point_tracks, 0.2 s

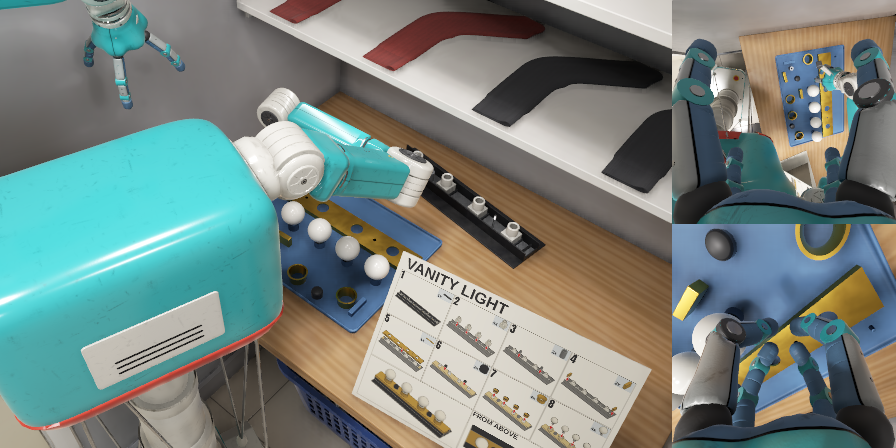R -115 -86 1547, 0 67 74, 62 -58 52, 19, tips 0 -16 123, 16 0 123, 0 17 123, -17 0 123. L -325 -258 1110, -2 36 93, 4 -93 36, 126, tips 0 73 123, 73 0 123, 0 -73 123, -73 0 123. Base. Camera 1157, 2 -68 -73
0: (280.7, 144.1, 1.458)
1: (277.9, 189.5, 1.537)
2: (289.6, 179.8, 1.558)
3: (0.000, -0.016, 0.123)
4: (0.016, 0.000, 0.123)
5: (0.000, 0.017, 0.123)
6: (-0.017, 0.000, 0.123)
10: (112.1, 14.5, 0.998)
11: (139.7, 24.5, 1.136)
12: (126.3, 101.8, 1.084)
13: (0.000, 0.073, 0.123)
14: (0.073, 0.000, 0.123)
15: (0.000, -0.073, 0.123)
16: (-0.073, 0.000, 0.123)
base: (0.000, 0.000, 0.000)

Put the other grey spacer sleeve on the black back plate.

0: (257.4, 151.7, 1.439)
1: (255.1, 196.9, 1.519)
2: (267.9, 187.5, 1.538)
3: (0.000, -0.016, 0.124)
5: (0.000, 0.016, 0.123)
6: (-0.016, 0.000, 0.123)
10: (112.1, 14.3, 0.998)
11: (139.7, 24.4, 1.136)
12: (126.3, 101.6, 1.083)
